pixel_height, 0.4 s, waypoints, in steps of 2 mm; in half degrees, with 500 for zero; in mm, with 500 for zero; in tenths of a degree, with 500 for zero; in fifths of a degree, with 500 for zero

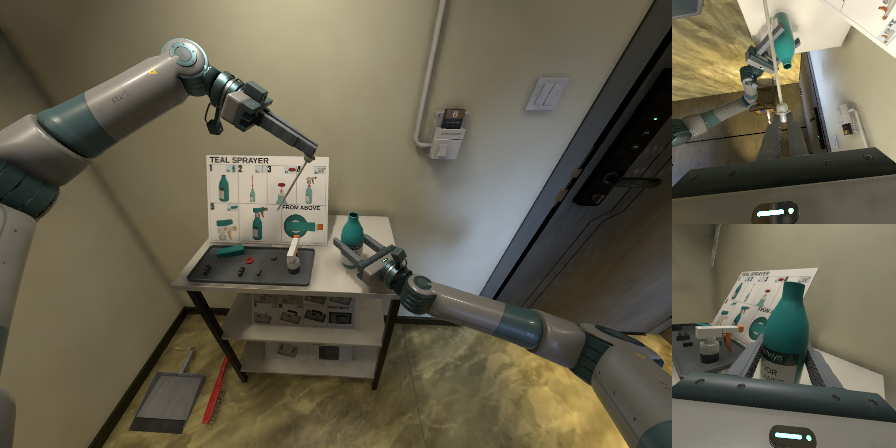R 34 434 533, -60 0 80, 80 1 60, 67. L -56 150 494, 84 55 -4, 5 0 100, 11. Base. Head 3 35. Camera 1320, 0 58 81, 100 0 0

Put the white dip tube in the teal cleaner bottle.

R346237443500500500490 L351136594497499440489 B500500500
